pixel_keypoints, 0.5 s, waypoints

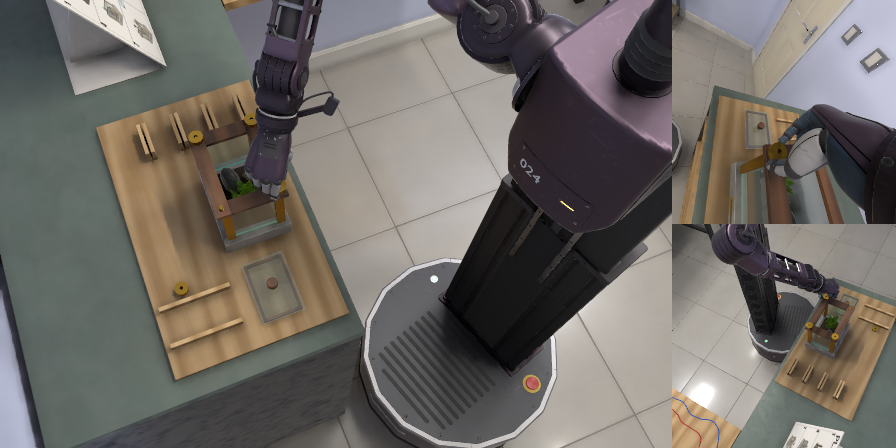R -94 -63 1156, -2 42 91, -25 88 -41, 16, tips 13 19 105, 13 57 105, 6 38 59, -8 34 53, -18 34 48. Base. Camera 2066, 2 -42 -91

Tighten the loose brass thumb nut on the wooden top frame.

R438386500444432498440452502t486508500i513492500m500500499r500500500l500500500 B500500500
